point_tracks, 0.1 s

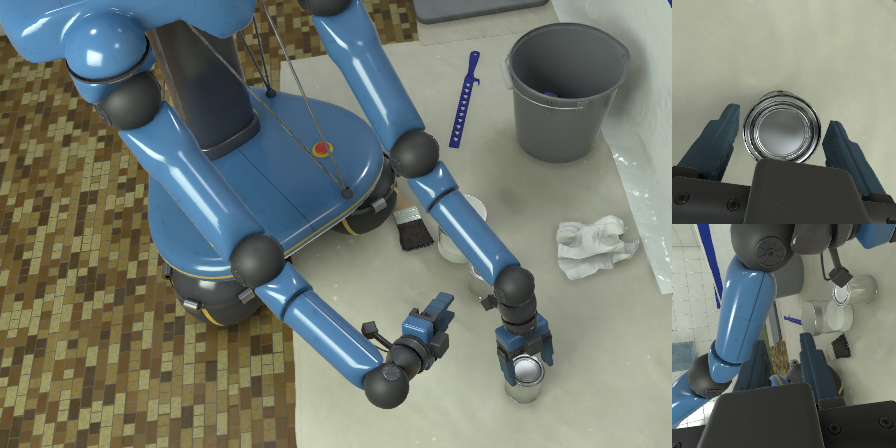R 202 155 1435, 53 -51 68, 11 83 54, 30. L 393 294 1582, 26 79 55, -88 42 -20, 79. Camera 1576, -11 -60 -80
0: (414.2, 346.5, 1.354)
1: (443.5, 296.0, 1.422)
2: (444.4, 316.9, 1.449)
10: (520.1, 324.6, 1.516)
11: (507.2, 378.3, 1.572)
12: (547.6, 356.0, 1.591)

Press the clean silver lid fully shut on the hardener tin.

0: (414.1, 346.4, 1.354)
1: (443.5, 295.9, 1.422)
2: (444.4, 316.9, 1.449)
10: (520.2, 324.2, 1.515)
11: (507.2, 377.9, 1.571)
12: (547.7, 355.6, 1.590)
